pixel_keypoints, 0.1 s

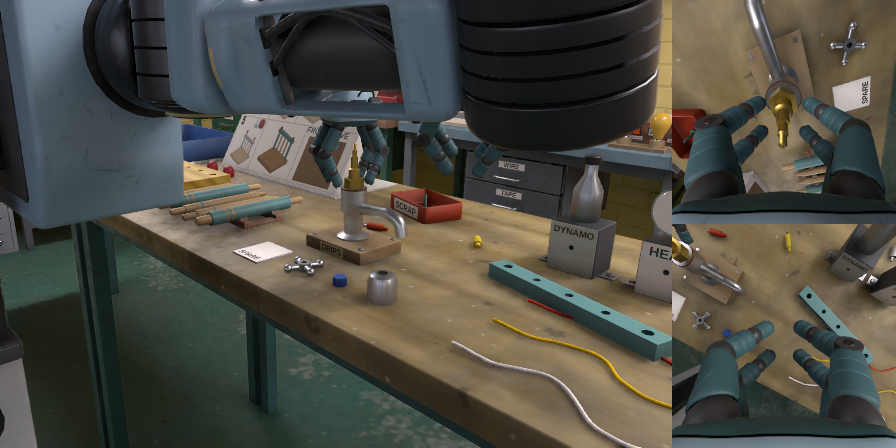R 153 -80 682, 12 75 65, 95 10 -29, 19, tips 18 -18 131, 19 18 131, -19 18 131, -19 -18 131. L 20 -77 903, -1 95 30, -92 11 -38, 38, tips 18 27 131, 19 -27 131, -19 -26 131, -19 26 131. Base. Camera 1174, 1 -95 -30

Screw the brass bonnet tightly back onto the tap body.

R629257500608396501645400499t500500500i500500500m500500500r500499500 L511310499496429495523423503i500500500m500501500r500499500 B500500500
